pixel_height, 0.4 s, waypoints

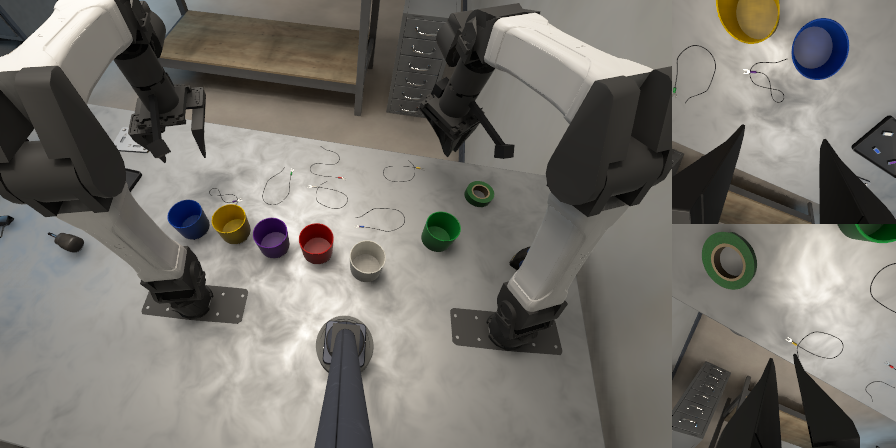R 244 509 471, -4 99 15, -81 5 -58, 20. L -300 478 429, 1 100 5, -99 1 -15, 75. Camera 628, 0 87 50, 100 0 0

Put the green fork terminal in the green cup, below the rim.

R392144114514395486500 L174155146500497500500
